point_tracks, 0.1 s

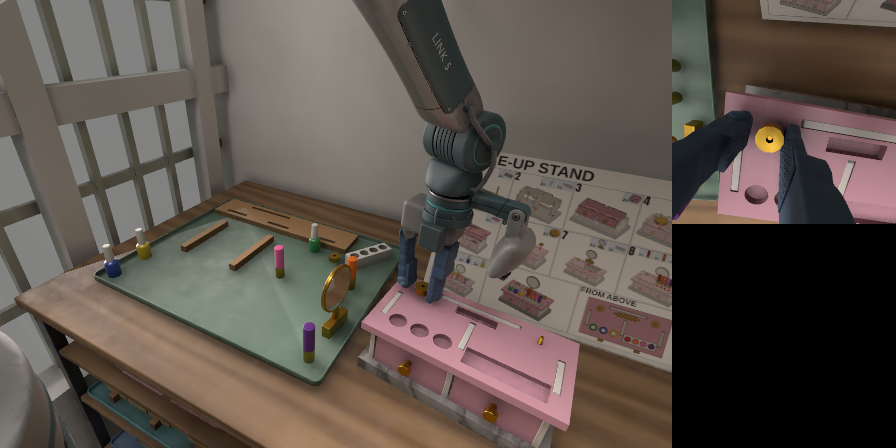R 150 106 590, -4 87 49, 76 35 -56, 32. Base. Camera 483, 4 -87 -49
0: (443.5, 224.3, 0.531)
1: (415.4, 282.8, 0.604)
2: (444.6, 297.4, 0.576)
base: (0.000, 0.000, 0.000)

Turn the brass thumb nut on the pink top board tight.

0: (443.7, 223.9, 0.532)
1: (412.9, 281.9, 0.606)
2: (447.6, 297.5, 0.576)
